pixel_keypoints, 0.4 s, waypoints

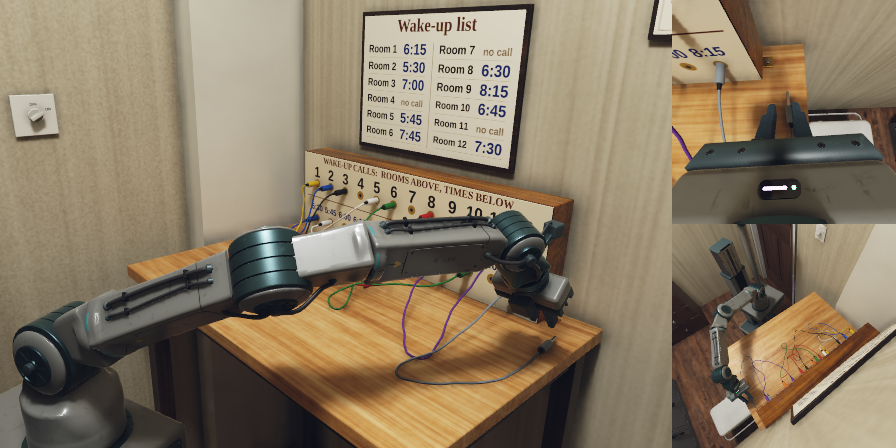R 354 158 933, 44 60 67, 70 23 -67, 22. Camera 497, 2 -95 -31

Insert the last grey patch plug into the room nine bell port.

R695590499698638499721651499
